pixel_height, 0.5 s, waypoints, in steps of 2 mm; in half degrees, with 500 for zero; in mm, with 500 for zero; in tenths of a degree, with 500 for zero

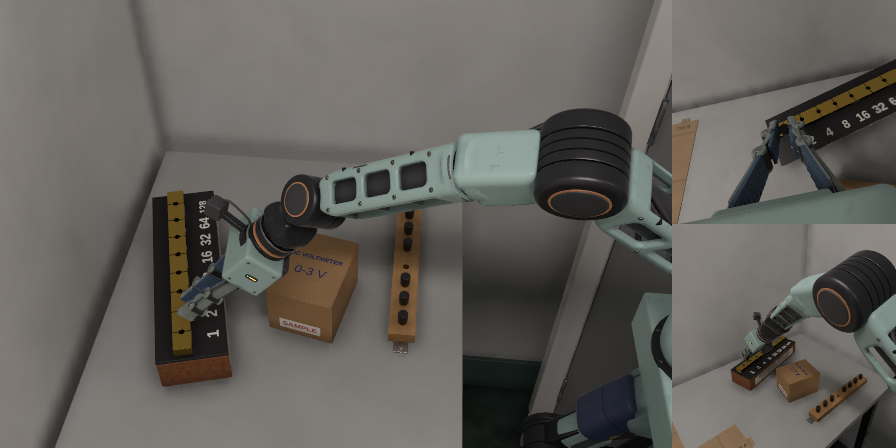R -213 951 750, -66 75 2, 4 0 100, 16. Base. Camera 1907, 0 72 69, 100 0 0

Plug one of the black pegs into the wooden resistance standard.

R181310472500500501485 B500500500
